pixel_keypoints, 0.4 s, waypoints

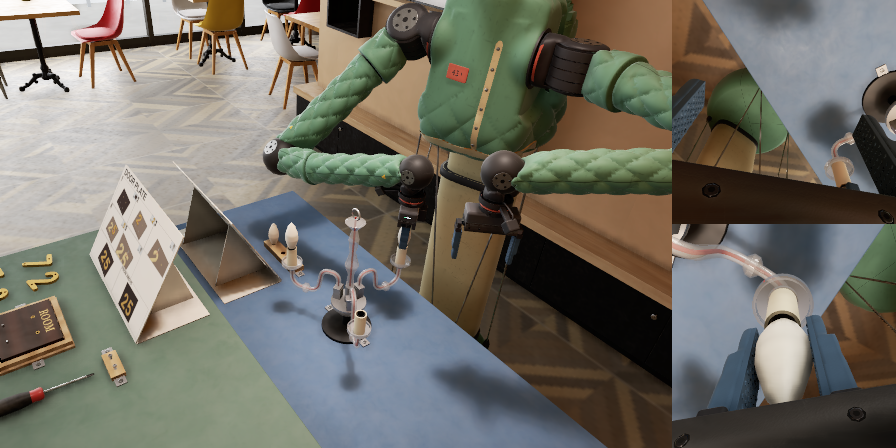R 185 44 1396, -7 84 55, 21 -52 83, 33. L 326 70 1150, -5 83 55, -99 -10 6, 110. Base. Camera 1028, 5 -83 -55

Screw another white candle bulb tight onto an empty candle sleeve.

R573466501565533497567514505 L655477500 B500500500
